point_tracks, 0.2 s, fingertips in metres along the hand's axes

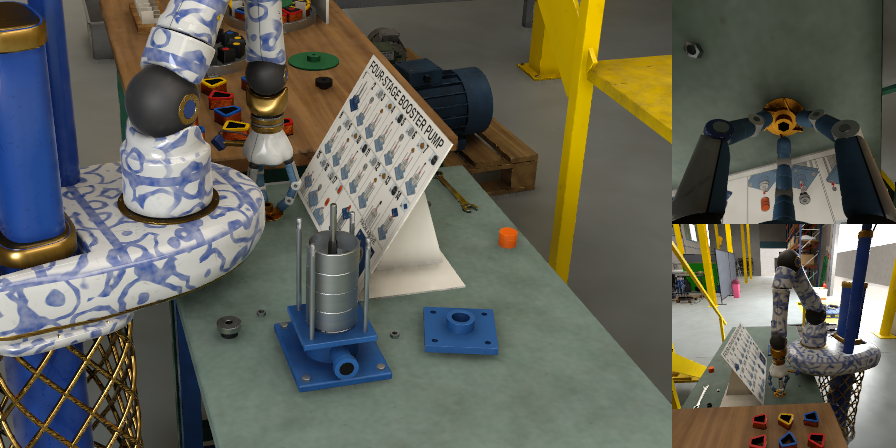R -126 -40 2057, -2 88 47, 59 -37 72, 32, tips 0 -24 147, 21 12 147, -21 12 147. Base. Camera 958, 2 -88 -47
0: (266.6, 141.7, 2.001)
1: (258.3, 206.2, 2.038)
2: (276.0, 196.3, 2.075)
3 thumb: (0.000, -0.024, 0.147)
4 index: (0.021, 0.012, 0.147)
5 middle: (-0.021, 0.012, 0.147)
base: (0.000, 0.000, 0.000)

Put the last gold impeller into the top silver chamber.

0: (266.8, 141.7, 2.001)
1: (258.4, 206.1, 2.038)
2: (276.0, 196.2, 2.076)
3 thumb: (0.000, -0.023, 0.147)
4 index: (0.020, 0.012, 0.147)
5 middle: (-0.021, 0.011, 0.147)
